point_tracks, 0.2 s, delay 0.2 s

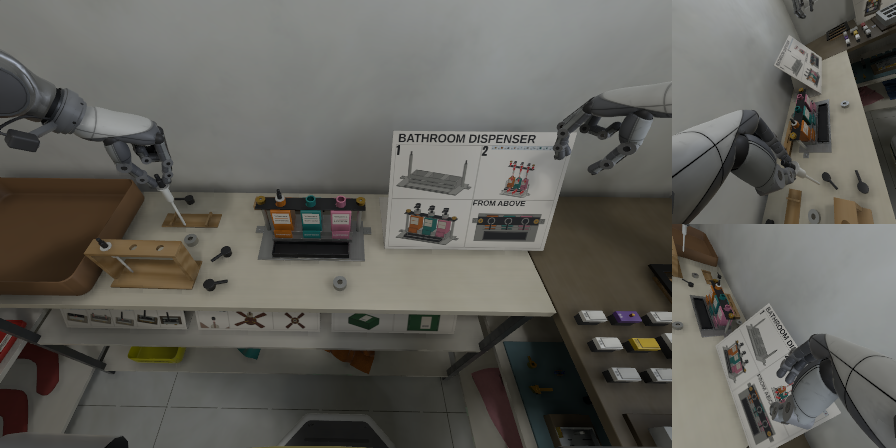R 424 -114 511, 0 63 77, -55 -64 53, 36, tips 14 24 134, 26 77 136, 7 77 135, -11 43 71. L -332 -85 553, -1 64 77, -84 41 -35, 0, tips 16 -37 134, 18 -60 136, 7 -48 67, -11 -46 60. Base. Head 1 51. Camera 652, 0 -63 -78
0: (632.8, 89.4, 0.418)
1: (595.3, 166.2, 0.496)
2: (563.1, 149.1, 0.526)
3: (0.014, 0.024, 0.134)
4: (0.026, 0.077, 0.136)
5: (0.007, 0.077, 0.135)
6: (-0.011, 0.043, 0.071)
10: (123.4, 119.5, 0.461)
11: (152.7, 179.6, 0.549)
12: (164.1, 175.6, 0.556)
13: (0.016, -0.037, 0.134)
14: (0.018, -0.060, 0.136)
15: (0.007, -0.048, 0.067)
16: (-0.011, -0.046, 0.060)
base: (0.000, 0.000, 0.000)
head: (0.019, 0.885)

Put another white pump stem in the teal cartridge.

0: (632.8, 89.4, 0.418)
1: (595.2, 166.3, 0.496)
2: (562.9, 149.1, 0.526)
3: (0.014, 0.025, 0.134)
5: (0.007, 0.076, 0.135)
10: (192.8, 108.4, 0.483)
11: (211.2, 167.7, 0.572)
12: (220.9, 163.7, 0.580)
13: (0.017, -0.051, 0.129)
14: (0.020, -0.045, 0.130)
16: (-0.011, -0.047, 0.060)
